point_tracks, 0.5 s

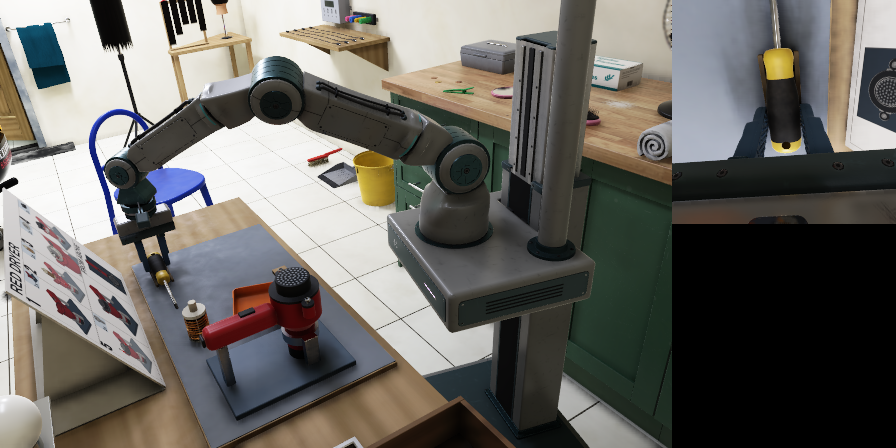R -393 84 1198, 10 87 48, -87 31 -38, 32. Base. Camera 647, -9 -87 -48
0: (140.7, 212.8, 1.141)
1: (167.1, 257.4, 1.207)
2: (143.4, 265.2, 1.188)
base: (0.000, 0.000, 0.000)

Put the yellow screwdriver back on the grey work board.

0: (141.0, 213.9, 1.142)
1: (166.5, 258.5, 1.208)
2: (144.4, 265.8, 1.190)
